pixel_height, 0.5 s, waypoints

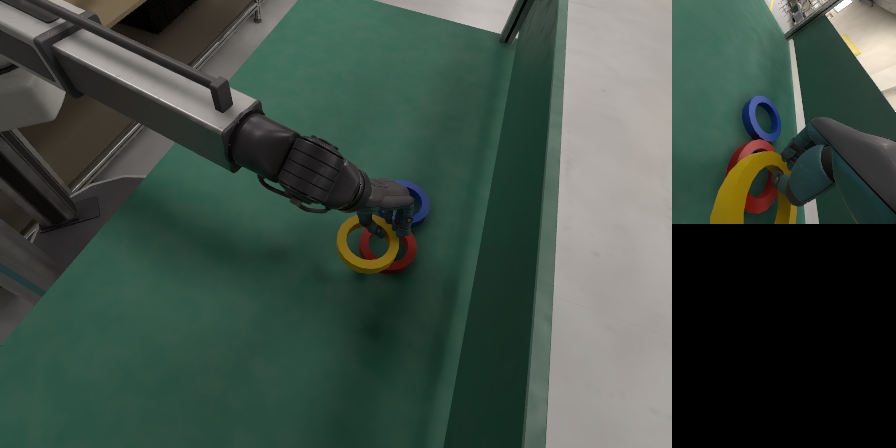R 124 551 343, 27 93 -25, 76 -5 64, 9, tips 15 37 122, 20 62 123, 5 61 123, -13 57 119, -28 58 108. Camera 622, 6 84 53, 100 -7 0

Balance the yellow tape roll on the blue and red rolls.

R412199063500492499491t503529485i500481494m500490496r500499499l500500500
